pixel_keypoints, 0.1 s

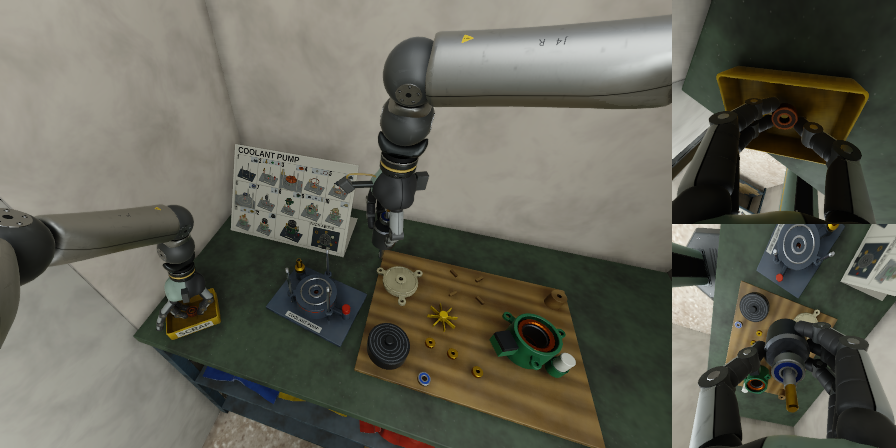R 100 10 598, -1 70 71, -14 -71 69, 43, tips 0 -28 145, 23 21 145, 0 32 146, -23 23 146. L -394 241 816, -12 81 58, 91 -14 39, 21, tips 0 20 145, 23 -14 146, 0 -19 147, -23 -77 145. Base. Head -1 45. Camera 1619, 0 -70 -71

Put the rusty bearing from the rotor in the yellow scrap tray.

R557433496551518505545492488t500536483i500489496m500472490r500485495 L349584500361628496351631503t500488496i500506498m500512496r500500500 B500500500
